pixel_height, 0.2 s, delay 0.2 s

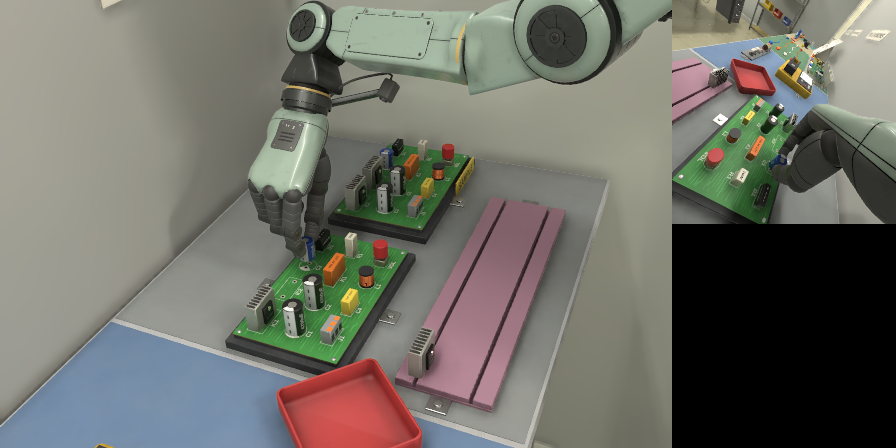R -79 540 770, 0 100 0, -46 0 -89, 6, tips 20 39 148, 21 74 150, 8 54 76, -14 52 67. Base. Camera 603, -4 56 83, 100 7 0

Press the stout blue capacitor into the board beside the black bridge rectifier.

R304243054500503500494t502517495i503483495m500500500r500500500 B500500500
